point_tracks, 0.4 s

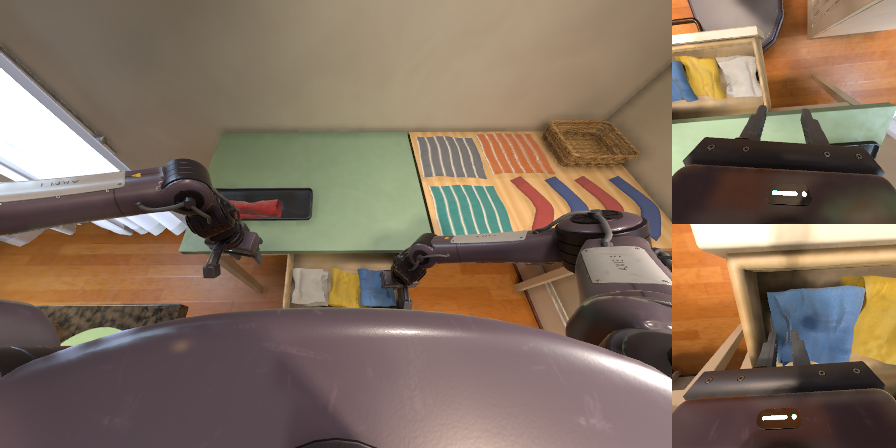R 196 222 795, -5 50 87, -100 2 -6, 18. L -238 90 608, 0 50 87, -99 -15 8, 50. Base. Head 0 60. Camera 1506, 0 -49 -87
0: (400.3, 275.6, 0.691)
1: (395.5, 285.4, 0.796)
2: (384.9, 285.8, 0.794)
10: (229.4, 236.4, 0.504)
11: (235.4, 254.0, 0.611)
12: (259.8, 258.1, 0.605)
base: (0.000, 0.000, 0.000)
head: (0.001, 1.051)

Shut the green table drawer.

0: (400.6, 273.1, 0.671)
1: (397.3, 283.6, 0.775)
2: (386.3, 283.9, 0.774)
10: (229.4, 236.4, 0.504)
11: (235.3, 254.0, 0.611)
12: (259.8, 258.1, 0.605)
head: (0.001, 1.049)
